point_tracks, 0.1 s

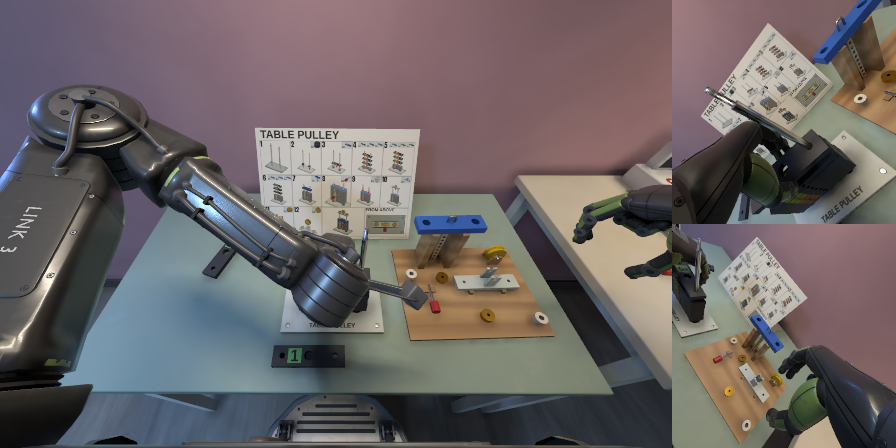R 397 40 364, -1 66 75, -41 -69 60, 52, tips 15 13 124, 24 80 125, 7 81 125, -10 40 66, -21 39 60. L -1 98 485, -13 58 81, -14 80 -59, 34, tips 13 -20 124, 25 -70 126, 6 -67 125, -10 -43 56, -22 -42 51. Base. Head 0 49. Camera 583, 0 -66 -75
0: (699.8, 186.9, 0.274)
1: (636.9, 270.4, 0.342)
2: (583.7, 232.6, 0.386)
3: (0.015, 0.013, 0.124)
4: (0.024, 0.080, 0.125)
5: (0.007, 0.081, 0.125)
6: (-0.010, 0.040, 0.066)
7: (-0.021, 0.039, 0.060)
10: (344.1, 241.6, 0.388)
11: (332.4, 286.6, 0.470)
12: (336.3, 261.3, 0.501)
13: (0.013, -0.020, 0.124)
14: (0.025, -0.070, 0.126)
15: (0.006, -0.067, 0.125)
16: (-0.010, -0.043, 0.056)
17: (-0.022, -0.042, 0.051)
base: (0.000, 0.000, 0.000)
head: (0.001, 0.848)

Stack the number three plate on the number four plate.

0: (699.9, 187.2, 0.274)
1: (637.0, 270.5, 0.342)
2: (583.9, 232.9, 0.385)
3: (0.015, 0.012, 0.124)
6: (-0.010, 0.040, 0.065)
7: (-0.022, 0.039, 0.060)
10: (343.9, 247.5, 0.398)
11: (333.0, 287.0, 0.484)
12: (335.7, 269.0, 0.506)
13: (0.018, -0.051, 0.115)
14: (0.023, -0.055, 0.122)
15: (0.006, -0.052, 0.120)
17: (-0.022, -0.042, 0.050)
